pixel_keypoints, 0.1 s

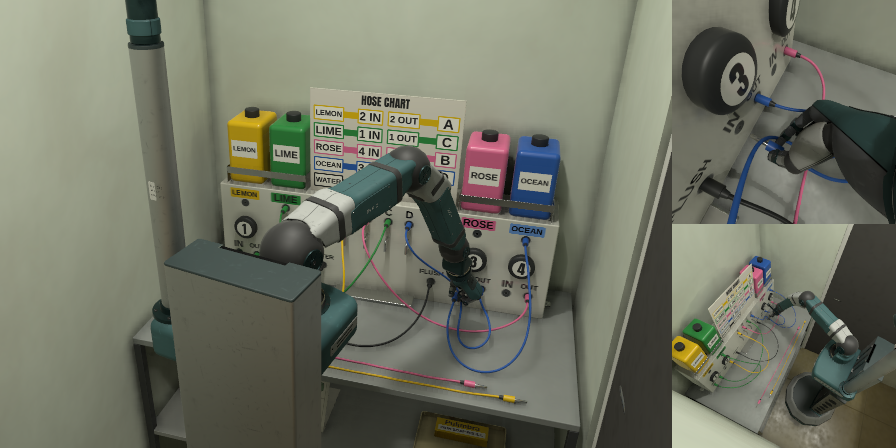R 335 205 1812, -31 45 84, 83 55 1, 2, tips 18 34 124, 18 58 125, 7 45 62. Base. Camera 1072, 1 -89 -45

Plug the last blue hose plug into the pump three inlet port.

R641583506618605505622609505t502523491i502477489m500500500 B500500500
